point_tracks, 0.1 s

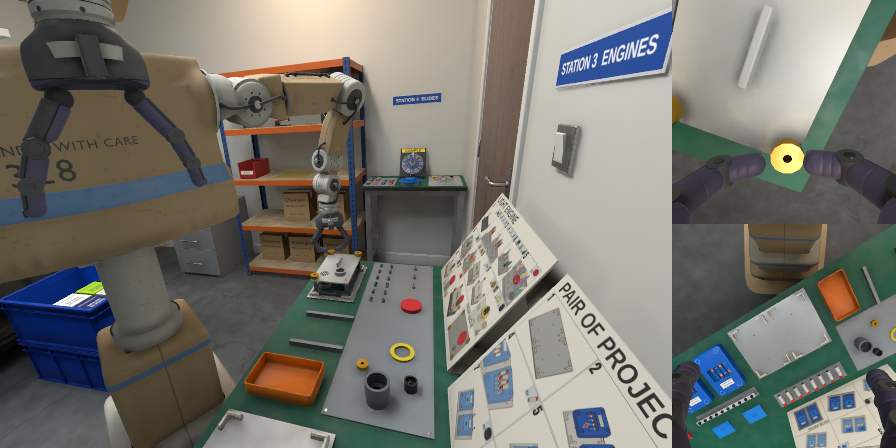R -223 -40 325, 6 94 34, 75 -27 60, 126, tips 0 -74 146, 0 74 147. L -14 95 1036, 6 94 34, -99 11 -11, 26, tips 0 22 130, 0 -21 131. Base. Camera 1287, -7 -94 -34
0: (87.4, 59.7, 0.284)
1: (33.6, 201.4, 0.281)
2: (196.1, 173.9, 0.369)
3: (0.000, -0.074, 0.146)
4: (0.000, 0.074, 0.147)
10: (328.4, 217.6, 0.995)
11: (324.2, 251.7, 1.033)
12: (337.5, 250.1, 1.038)
13: (0.000, 0.022, 0.130)
14: (0.000, -0.021, 0.131)
base: (0.000, 0.000, 0.000)

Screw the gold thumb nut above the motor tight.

0: (87.3, 59.7, 0.284)
1: (33.4, 201.5, 0.281)
2: (196.1, 174.0, 0.369)
10: (328.2, 217.6, 0.994)
11: (324.4, 251.7, 1.033)
12: (337.0, 250.2, 1.038)
13: (0.000, 0.019, 0.130)
14: (0.000, -0.018, 0.131)
